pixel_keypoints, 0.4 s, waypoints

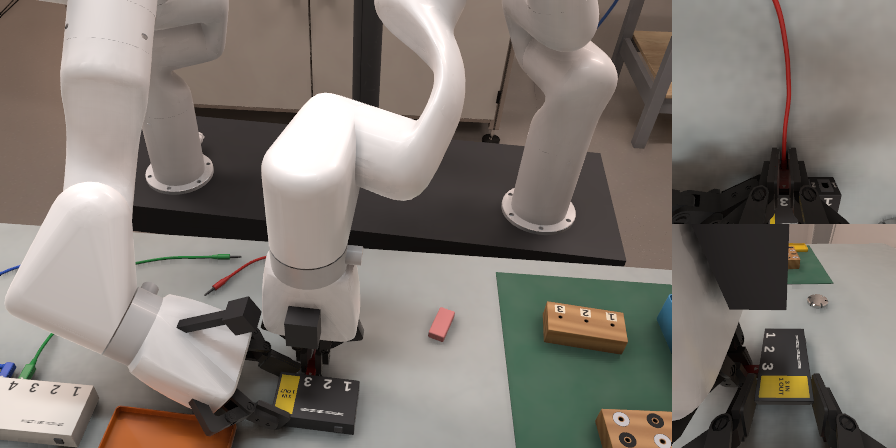R -69 180 680, 84 46 27, -13 67 -73, 54. L -26 145 716, 0 73 68, 99 9 -10, 9. Camera 620, 0 -74 -68

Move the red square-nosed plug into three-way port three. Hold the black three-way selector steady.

R337676500443707495431783505 L474584499486690499469687498
